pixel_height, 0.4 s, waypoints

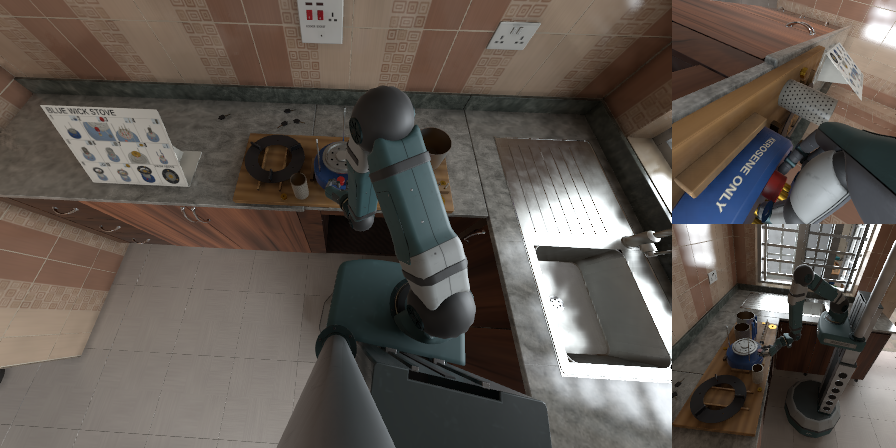R 17 727 482, 24 39 89, -97 10 22, 23, tips 15 20 125, 15 73 125, 6 43 74. Base. Head 12 67. Camera 831, 0 92 39, 100 0 0

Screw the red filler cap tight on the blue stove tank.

R339181105500500500489t500509500i500492500m500500500 B500500500
